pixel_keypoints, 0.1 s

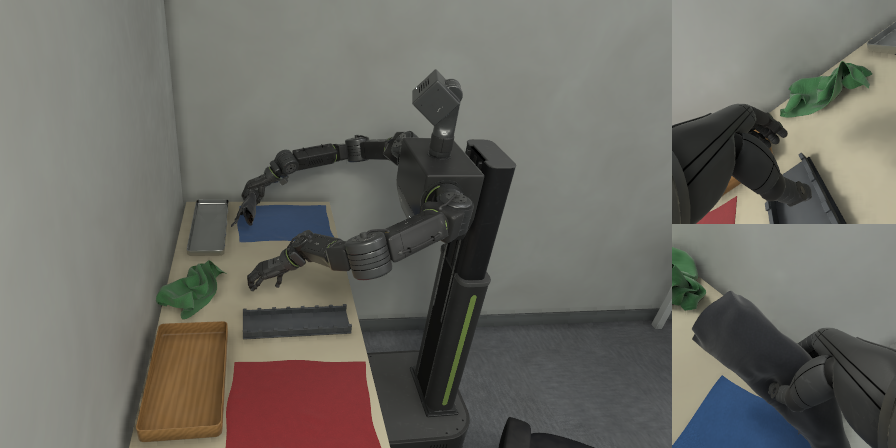R -309 -76 1869, -23 89 40, -96 -14 -25, 10, tips 14 30 103, 18 53 105, 3 52 105, -11 50 102, -24 49 92. L -209 176 1501, -22 76 61, 97 10 23, 60, tips 13 -3 104, 18 -76 106, 3 -76 105, -10 -76 102, -24 -77 91. Base. Camera 1069, 7 -85 -52

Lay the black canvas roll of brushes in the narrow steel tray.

R421423500419468499414467501t500511496i500492498m500498499r500499500l500499500 L435544500441589499417586500t500500500m500500500r500500500l500499500 B508500500
